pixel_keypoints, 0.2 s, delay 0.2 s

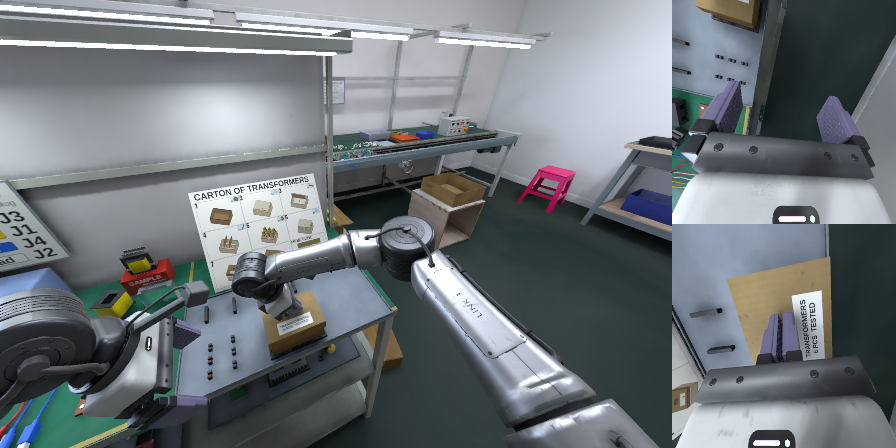R -110 222 591, 40 65 64, 42 50 -76, 3. L -217 212 325, 33 62 71, 49 53 -69, 94. Base. Camera 609, 0 -83 -55

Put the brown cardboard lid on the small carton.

R432598517458625510459633521 L261690500 B500500500
